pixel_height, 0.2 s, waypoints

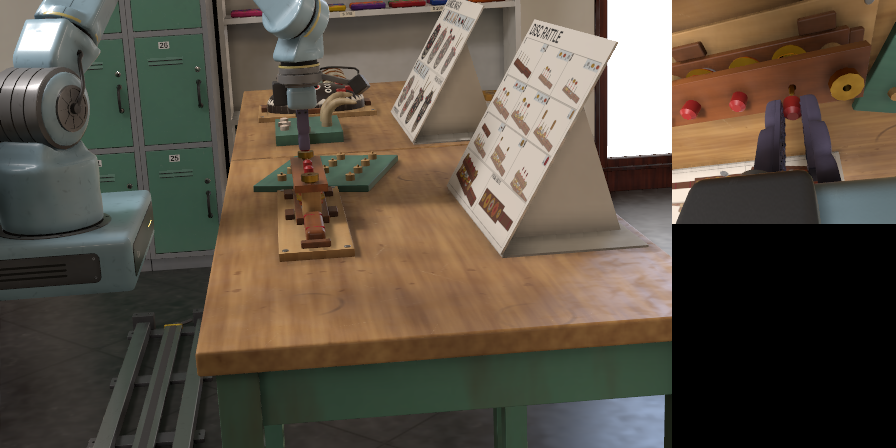R -67 298 1711, 0 100 0, -7 0 100, 12. Base. Camera 405, -1 25 97, 100 6 0

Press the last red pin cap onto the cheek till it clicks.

R303141106500500500488 B500500500
